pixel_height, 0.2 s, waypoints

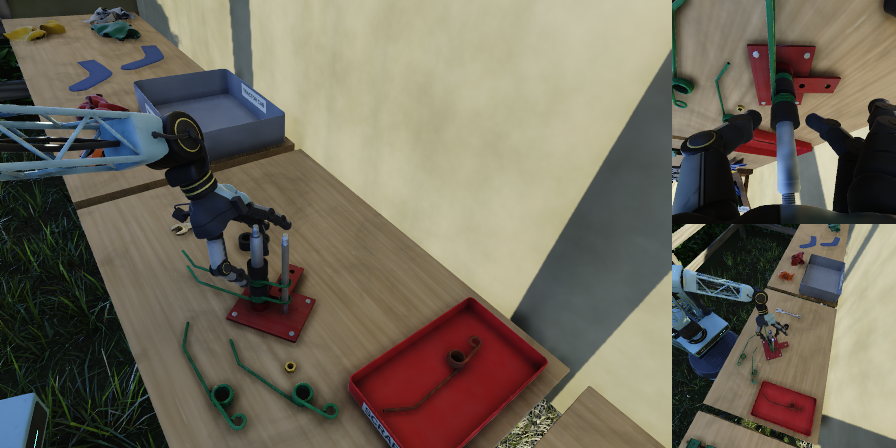R -119 579 561, 45 89 -8, 31 -8 95, 60, tips 0 -43 175, 30 113 166, 0 40 178, -30 109 168. Base. Camera 716, 6 64 77, 100 -9 0

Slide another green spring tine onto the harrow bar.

R239247171499503499512t500494500i500511492m500506500r500513490 B500500500
